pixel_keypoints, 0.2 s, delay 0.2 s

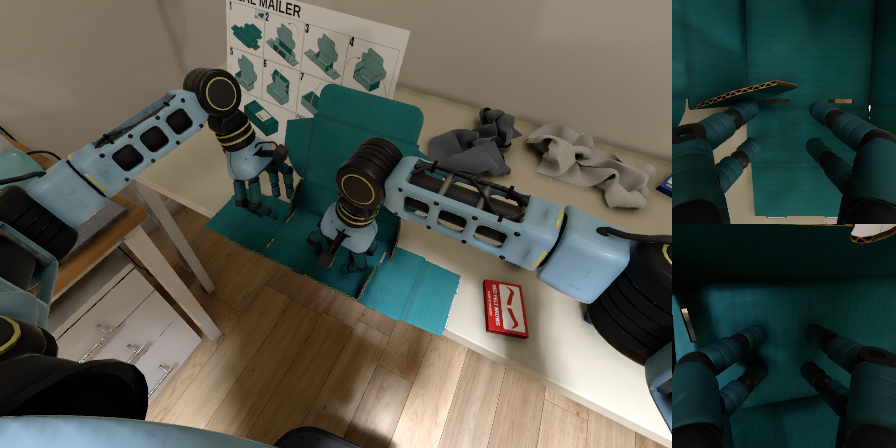R 4 54 594, -18 53 83, -87 -48 12, 30, tips 18 -22 131, 19 24 131, -19 23 131, -19 -22 131. L -119 -42 639, 30 70 65, -46 70 -55, 40, tips 19 28 131, 19 -29 131, -19 -28 131, -19 28 131. Base. Head 20 52. Camera 1303, 0 -62 -79

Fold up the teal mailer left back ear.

R516496517514559514487536514t501492502i500500500m500500500r500493502 L430395513449486513464459508t500500500i500503500m500500500r500500500 B500500500
